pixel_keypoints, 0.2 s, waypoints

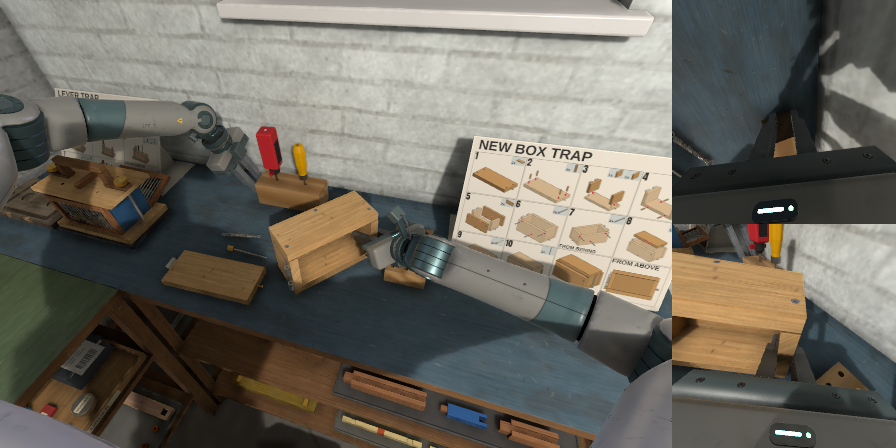R 64 24 826, -43 -14 89, 85 -39 35, 19. L -228 -118 981, 38 51 77, 27 -86 43, 26. Base. Camera 636, -4 -71 -70

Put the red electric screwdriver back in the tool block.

R552528506522518511529513503 L403400497431430498425449497
